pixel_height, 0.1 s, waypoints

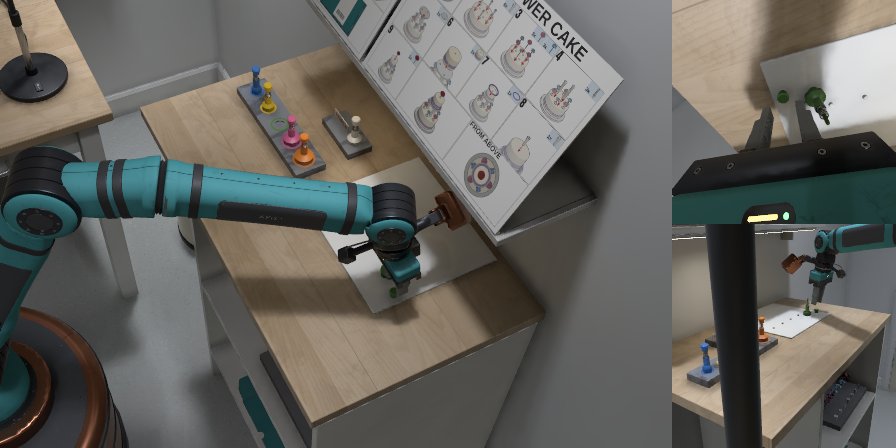R 171 1360 916, 14 99 8, -45 0 89, 32. Camera 1415, 3 79 61, 100 -4 0

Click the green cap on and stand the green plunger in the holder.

R395283044499500502500
